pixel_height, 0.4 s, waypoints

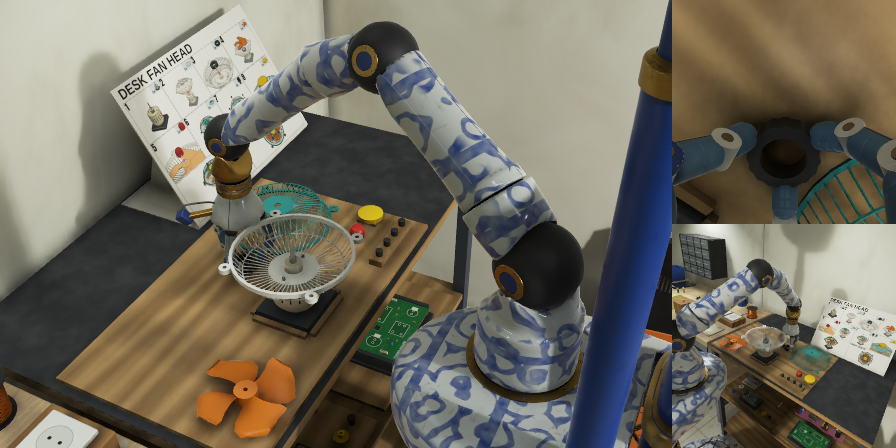R -201 935 1116, -1 100 -1, 21 1 98, 40, tips 0 -28 145, 24 14 146, -24 15 146. Base. Camera 960, -2 61 79, 100 4 0

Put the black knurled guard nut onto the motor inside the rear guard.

R231219102501456501485t500524489i468482480m530482482
